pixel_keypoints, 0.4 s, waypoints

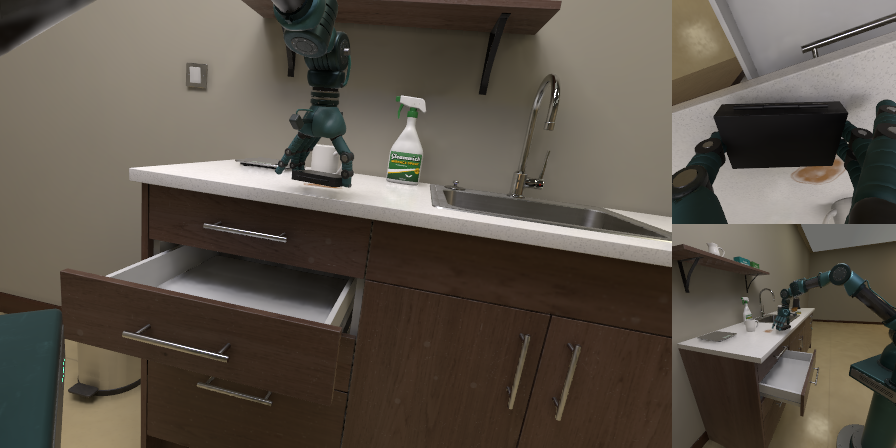R -32 -109 857, -6 93 35, -86 -23 45, 105, tips 0 -64 145, 35 89 140, 12 59 147, -12 59 147, -35 89 140. Camera 1043, 12 -97 -22

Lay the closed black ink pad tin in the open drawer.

R451323404474422420426409401t500515502i500498501m500489501r500487501l500498501
